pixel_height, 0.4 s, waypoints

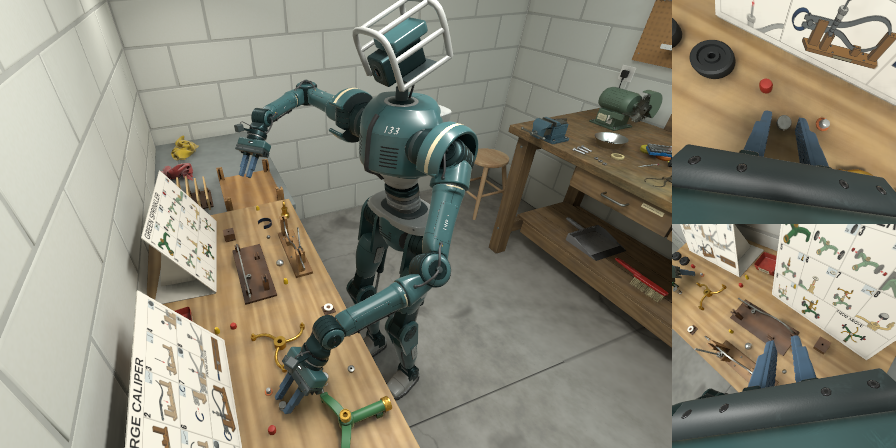R -330 616 1165, -28 72 -63, -91 0 40, 20. L -145 873 484, -53 76 -37, -58 0 82, 32. Base. Camera 896, -1 58 81, 100 2 0

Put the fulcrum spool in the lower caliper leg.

L283403014500500500500 B500500500
